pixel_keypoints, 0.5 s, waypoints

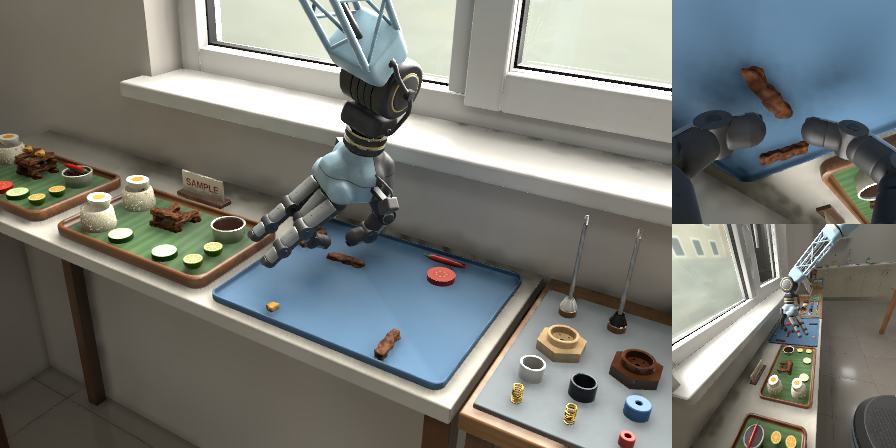R 2 30 1044, -20 79 58, -89 10 -44, 26, tips 0 -26 158, 30 124 157, 0 23 160, -30 123 158. Camera 1336, 2 -89 -45

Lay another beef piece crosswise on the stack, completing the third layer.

R503417527514522507495537490t500499500i500500500m500500500r500501499
